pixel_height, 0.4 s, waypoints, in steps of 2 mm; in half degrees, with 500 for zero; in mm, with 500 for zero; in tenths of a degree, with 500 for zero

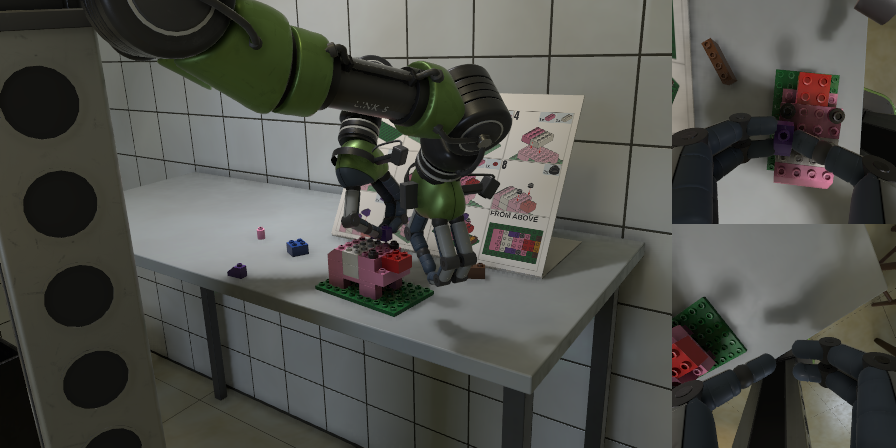R 111 321 736, 0 100 0, 36 0 -93, 14, tips 0 -16 129, 12 15 130, -12 15 130. L 56 314 888, 26 95 -16, -68 6 -73, 10, tips 0 13 128, 12 -14 130, -12 -14 130. Base. Camera 1138, -2 31 95, 100 6 0

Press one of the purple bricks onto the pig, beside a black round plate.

R435277408500500500499t500500500i500500500m500500500 L383237411499500501490t500490495i500509496m500509496 B500500500
